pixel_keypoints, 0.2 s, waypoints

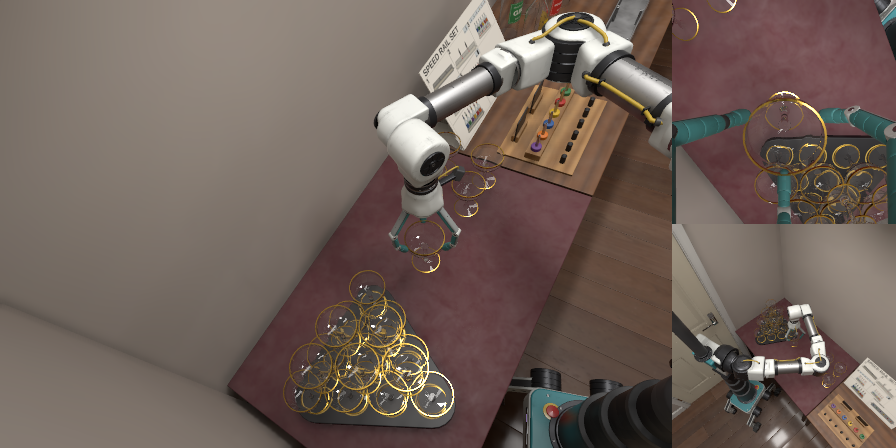R 196 30 920, 21 51 83, -5 86 -51, 82, tips 0 -46 199, 41 24 199, -42 24 199. Base. Camera 1069, -20 -51 -83

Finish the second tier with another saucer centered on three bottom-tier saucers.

R561497464564513465566567471t500514498i480488497m523489496 B500500500
